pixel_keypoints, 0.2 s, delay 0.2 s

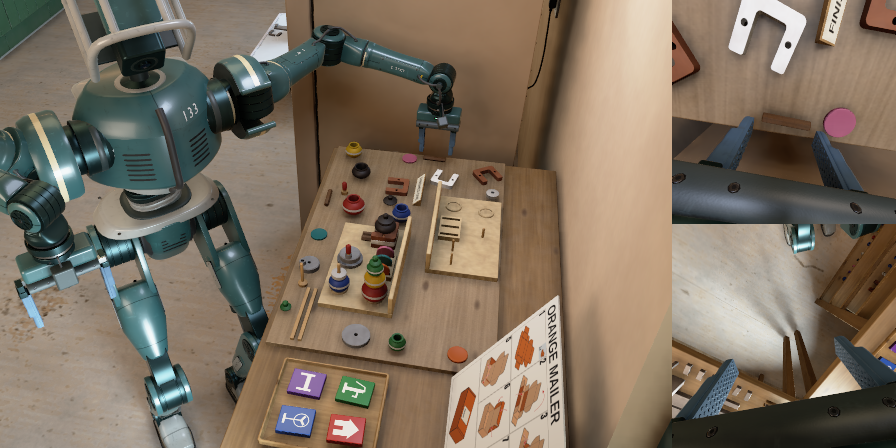R -434 133 1132, 2 76 65, 85 -36 39, 110. L 270 -204 1832, 2 76 65, -96 -16 22, 67. Base. Camera 1088, -2 -76 -65

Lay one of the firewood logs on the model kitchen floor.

R219539500 L601328501582382501614389501 B500500500
